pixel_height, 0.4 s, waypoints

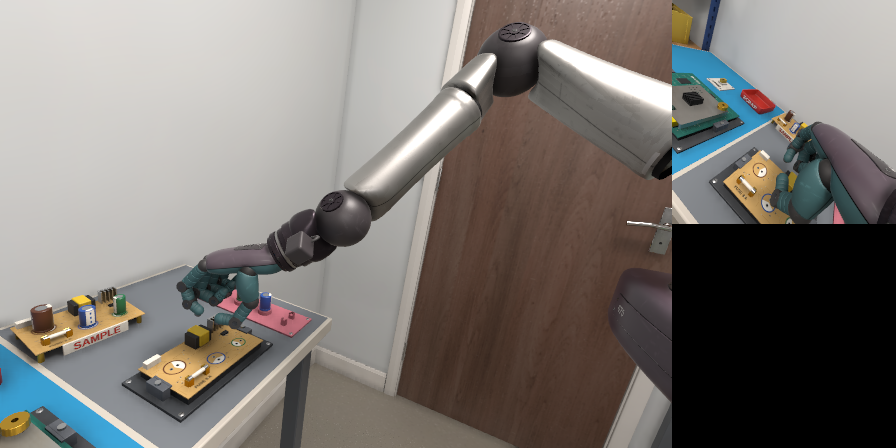R -148 271 412, -29 95 -12, -95 -28 13, 7, tips 17 31 106, 18 63 108, 7 43 74, -10 40 66, -21 39 59. Camera 358, 3 26 97, 99 -12 0

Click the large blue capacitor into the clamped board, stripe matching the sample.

R218309091503487499501t500499500i500500500m500500500r500500500l500500499
